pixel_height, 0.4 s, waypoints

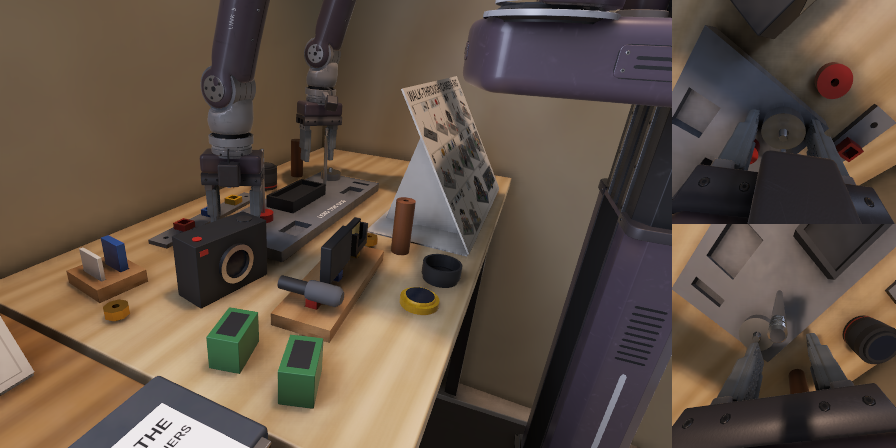R -32 252 981, -2 100 -2, -88 -3 -47, 52. L -160 296 669, 0 100 0, -100 0 -6, 58. Base. Camera 331, 2 40 92, 100 -5 0

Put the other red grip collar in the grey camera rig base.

R269150095490534508500 L234215046 B500500500
